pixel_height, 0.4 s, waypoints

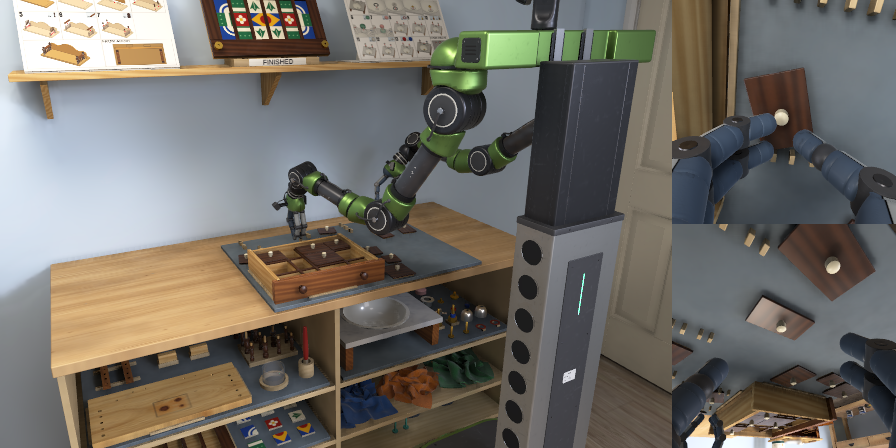R 202 585 2015, -19 87 -46, 92 -1 -39, 83, tips 0 -51 146, 12 49 147, -12 50 146. L -146 642 1779, 0 100 -1, -50 1 87, 13, tips 0 16 146, 12 -14 147, -12 -15 147. Base. Camera 723, 0 32 95, 100 1 0

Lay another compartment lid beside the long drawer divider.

R389197138500500500501t500500500i500500500m500501501 L295245037501499500489t500494500i500505500m500505500 B500500500
